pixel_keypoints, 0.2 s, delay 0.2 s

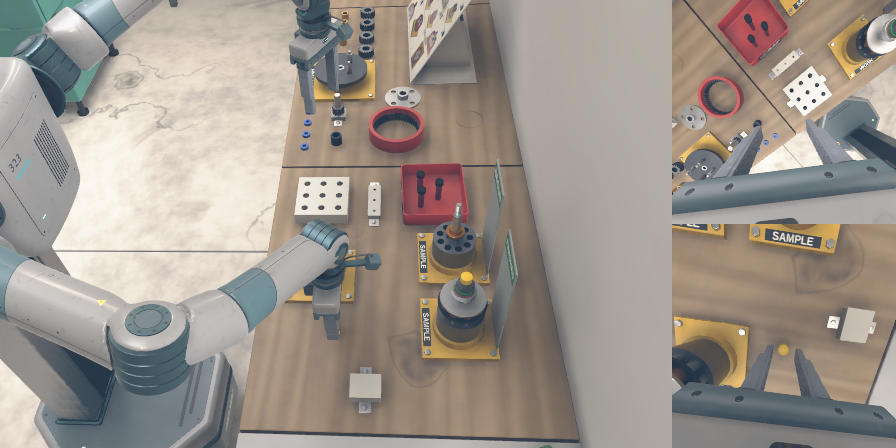R -5 201 1224, 7 65 76, -6 76 -64, 40. L -32 -287 1366, 6 65 76, -55 65 -52, 80. Base. Camera 1094, -6 -65 -76

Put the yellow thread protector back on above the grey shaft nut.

R492598503498629502496667502 L480240500472327500497291500 B500500500
